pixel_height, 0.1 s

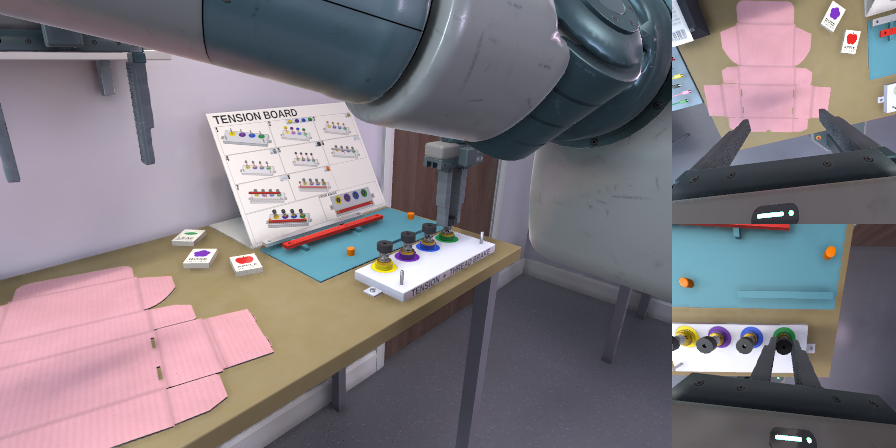R 241 318 885, 0 100 0, 82 0 58, 27. L -293 109 502, 0 100 0, 80 0 60, 128. Base. Camera 380, 0 35 94, 100 0 0

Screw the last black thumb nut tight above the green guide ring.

R448217062500572500473 L084160271500500500500 B500500500
